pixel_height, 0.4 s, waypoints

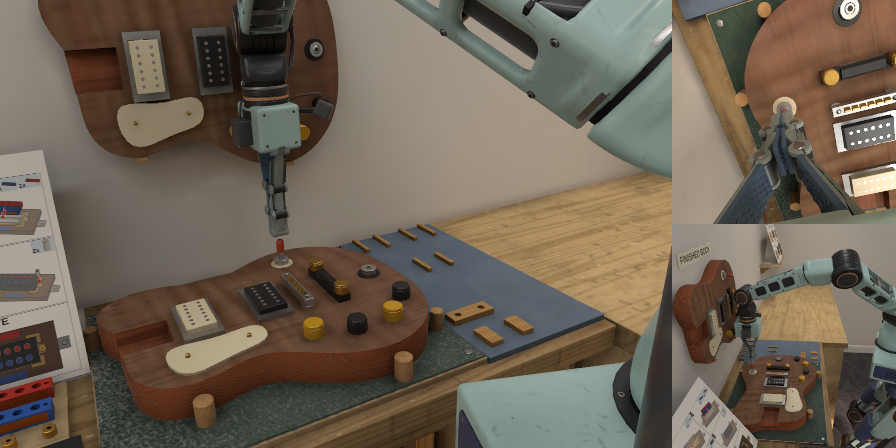R -103 290 767, 0 100 0, 44 0 -90, 0. Base. Camera 412, -2 36 93, 100 5 0

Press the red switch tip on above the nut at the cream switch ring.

R277224119 B500500500
